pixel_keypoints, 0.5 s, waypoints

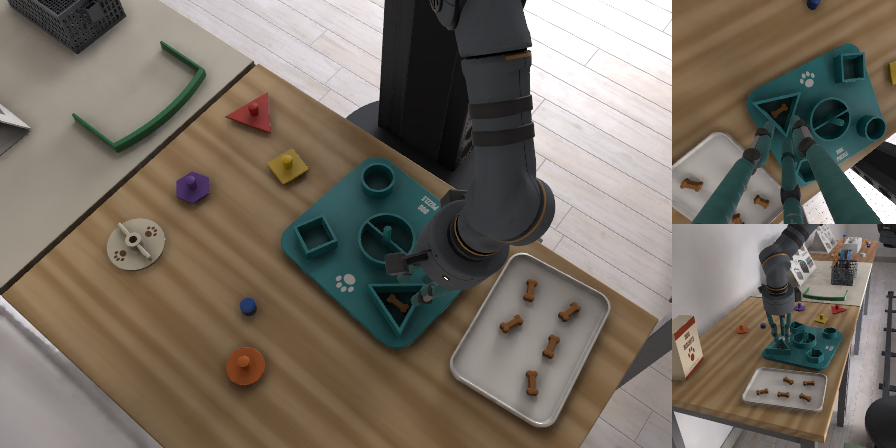R 119 87 982, -22 36 91, -85 -53 0, 29. Camera 996, -2 -47 -88

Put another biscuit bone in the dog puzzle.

R687540518641598505616588482
